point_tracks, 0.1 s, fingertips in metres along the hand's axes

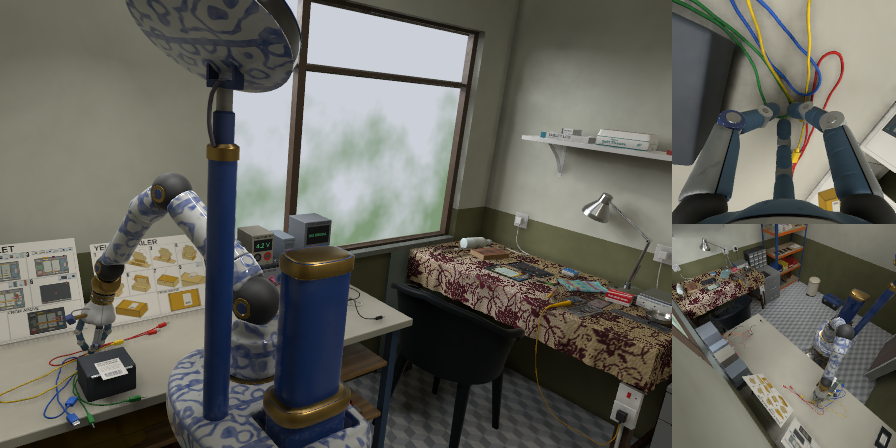R -694 349 1419, -31 92 23, -51 -37 77, 11, tips 0 -14 147, 11 7 147, -13 7 147. Base. Camera 818, 9 -96 -26
0: (98.7, 308.8, 1.391)
1: (90.8, 349.3, 1.406)
2: (89.3, 343.1, 1.431)
3 thumb: (0.000, -0.014, 0.147)
4 index: (0.011, 0.007, 0.147)
5 middle: (-0.013, 0.007, 0.147)
base: (0.000, 0.000, 0.000)

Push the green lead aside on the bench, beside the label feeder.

0: (98.7, 308.8, 1.391)
1: (90.6, 348.4, 1.410)
2: (89.5, 343.9, 1.427)
3 thumb: (0.000, -0.010, 0.147)
4 index: (0.007, 0.004, 0.146)
5 middle: (-0.008, 0.005, 0.146)
base: (0.000, 0.000, 0.001)
